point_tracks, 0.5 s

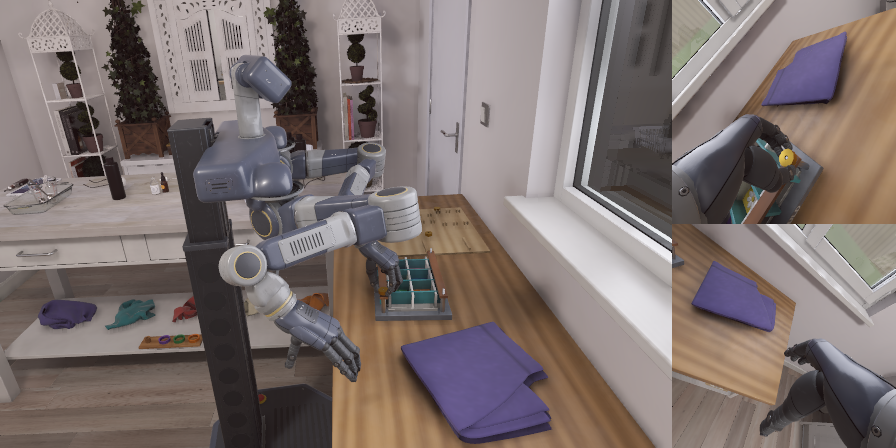R -26 252 816, 6 92 40, 99 1 -15, 96, tips 15 -12 123, 21 106 124, 4 106 125, -13 107 122, -28 104 102. L 130 178 1239, 9 92 38, -87 -11 48, 18, tips 14 -29 124, 24 -63 125, 6 -62 124, -10 -43 56, -22 -42 51. Base. Camera 755, -5 -92 -40
0: (315.6, 307.0, 0.768)
1: (289.0, 361.5, 0.825)
2: (352.5, 364.9, 0.807)
3: (0.015, -0.012, 0.123)
4: (0.021, 0.106, 0.124)
5: (0.004, 0.106, 0.125)
6: (-0.013, 0.107, 0.122)
7: (-0.028, 0.104, 0.102)
10: (380.2, 248.7, 1.194)
11: (376.2, 287.0, 1.248)
12: (389.1, 289.5, 1.230)
13: (0.014, -0.029, 0.124)
14: (0.024, -0.063, 0.125)
15: (0.006, -0.062, 0.124)
16: (-0.010, -0.043, 0.056)
17: (-0.022, -0.042, 0.051)
base: (0.000, 0.000, 0.000)

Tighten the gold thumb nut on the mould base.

0: (315.7, 307.1, 0.768)
1: (289.1, 361.5, 0.825)
2: (352.6, 365.0, 0.807)
10: (380.0, 249.3, 1.190)
11: (373.8, 289.8, 1.236)
12: (391.4, 287.1, 1.240)
13: (0.015, -0.023, 0.124)
14: (0.024, -0.069, 0.125)
15: (0.006, -0.068, 0.125)
16: (-0.011, -0.042, 0.056)
17: (-0.021, -0.041, 0.052)
